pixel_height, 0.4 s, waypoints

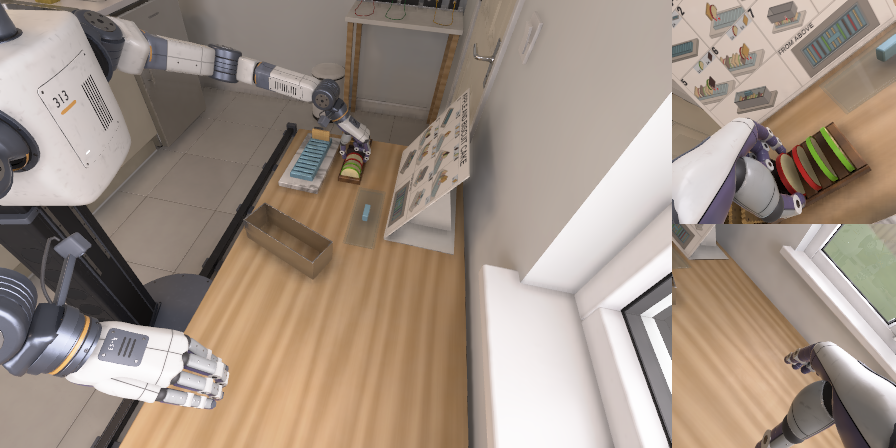R -199 483 160, 0 100 0, 100 0 4, 96, tips 15 -12 123, 21 106 124, 4 106 125, -13 107 122, -28 104 102. L 85 692 927, 0 100 0, -97 0 23, 35, tips 15 -12 124, 15 -80 125, 6 -44 72, -10 -40 63, -21 -40 57. Base. Camera 732, 2 74 67, 100 -3 0

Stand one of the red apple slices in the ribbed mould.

R175373250 L352138105500500500484t500486499i501513499m500500495r500500495l501499497
